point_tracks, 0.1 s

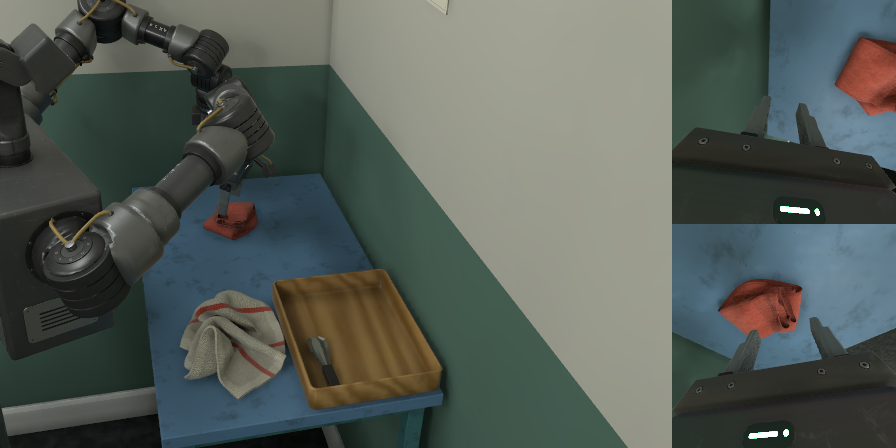R -244 -55 1782, -23 75 62, -27 56 -78, 69. L -306 -190 1906, -12 68 72, 12 73 -67, 36. Base. Camera 969, 6 -86 -51
0: (236.7, 156.9, 1.708)
1: (235.8, 188.9, 1.817)
2: (220.9, 209.7, 1.747)
10: (210.2, 106.4, 1.820)
11: (210.0, 152.9, 1.888)
12: (209.8, 137.7, 1.925)
base: (0.000, 0.000, 0.000)

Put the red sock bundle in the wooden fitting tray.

0: (227.0, 156.5, 1.717)
1: (227.2, 187.9, 1.826)
2: (212.0, 209.0, 1.757)
10: (207.9, 101.1, 1.834)
11: (207.7, 146.5, 1.905)
12: (206.6, 130.9, 1.941)
